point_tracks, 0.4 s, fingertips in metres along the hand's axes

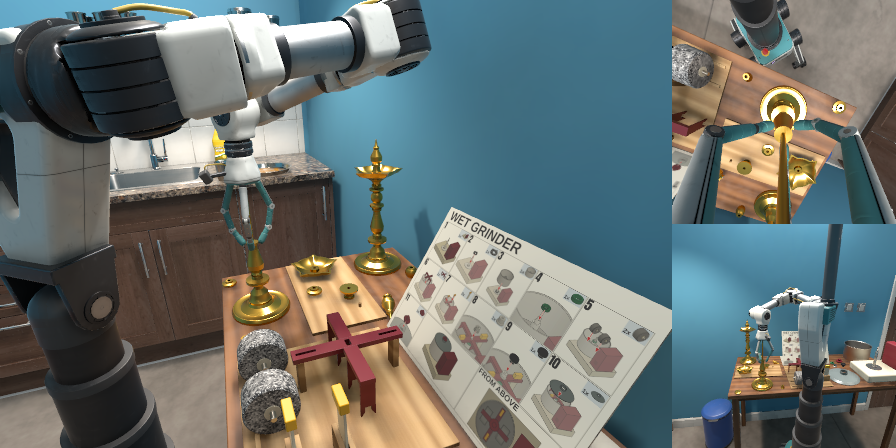R -199 42 852, 5 94 35, -18 -34 92, 35, tips 0 -24 199, 20 12 200, -20 12 200. Base. Camera 509, -5 -94 -35
0: (243.8, 191.4, 0.810)
1: (250.2, 245.2, 0.826)
2: (250.9, 236.4, 0.877)
3 thumb: (0.000, -0.024, 0.199)
4 index: (0.020, 0.012, 0.200)
5 middle: (-0.020, 0.012, 0.200)
base: (0.000, 0.000, 0.000)

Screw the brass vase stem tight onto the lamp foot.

0: (243.9, 191.4, 0.810)
1: (253.5, 242.6, 0.840)
2: (247.7, 239.0, 0.862)
3 thumb: (0.000, -0.016, 0.200)
4 index: (0.013, 0.007, 0.200)
5 middle: (-0.015, 0.009, 0.200)
